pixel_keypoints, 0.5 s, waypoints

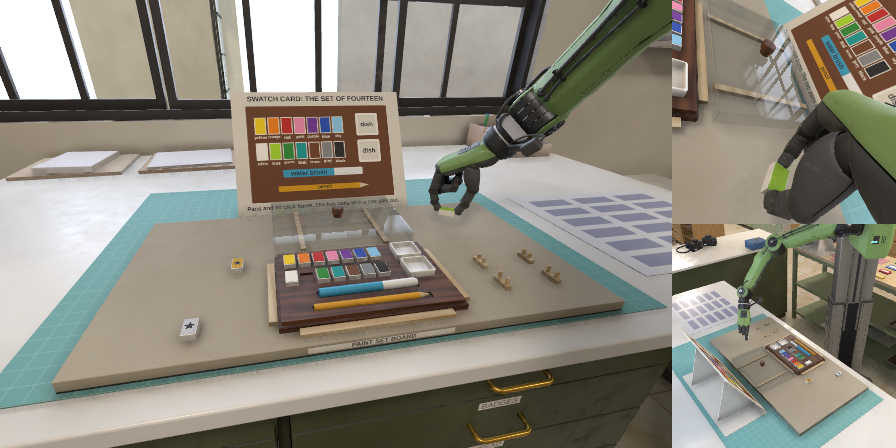R 227 -36 671, -3 86 52, -91 -24 34, 14, tips 15 27 124, 16 67 126, 6 45 63, -10 43 56. Camera 337, 1 -90 -44

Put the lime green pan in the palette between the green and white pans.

R560388417558485416548480416t501513497i501487497m500500500r500500500
